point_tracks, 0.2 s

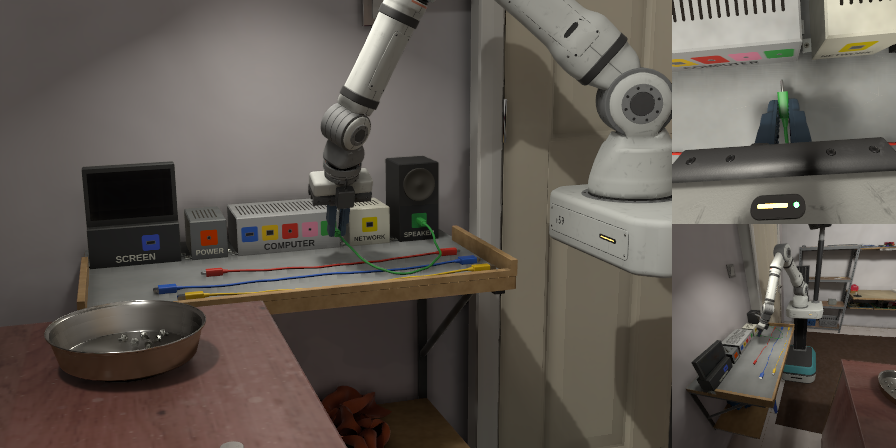R 1 9 1699, -7 81 58, 97 -8 24, 10. Base. Camera 442, -3 -97 -22
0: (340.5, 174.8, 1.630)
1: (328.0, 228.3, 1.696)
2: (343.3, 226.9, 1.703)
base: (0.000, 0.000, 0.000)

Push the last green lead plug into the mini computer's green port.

0: (339.5, 175.6, 1.641)
1: (328.8, 228.2, 1.709)
2: (339.1, 227.5, 1.713)
